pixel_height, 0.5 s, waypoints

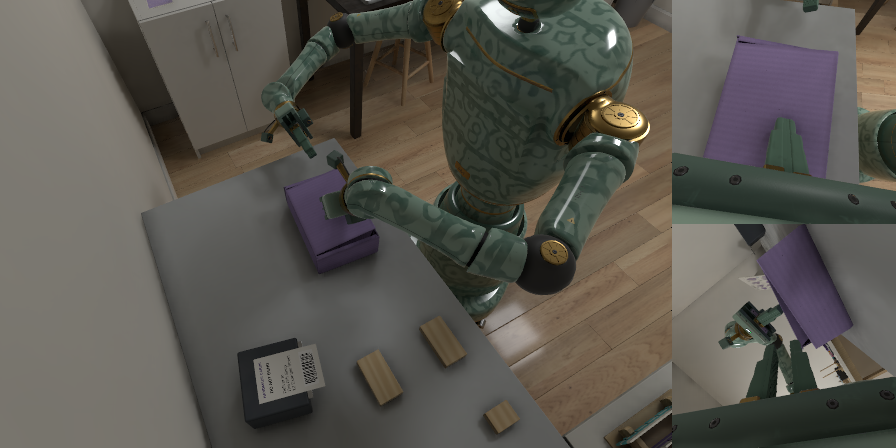R -88 704 715, 44 5 -90, 31 93 20, 16. L -17 704 542, -28 82 51, 92 8 37, 0. Base. Camera 799, -3 82 57, 100 3 0

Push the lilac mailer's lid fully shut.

R308145104531517480500 L339210073500500500501 B500500500
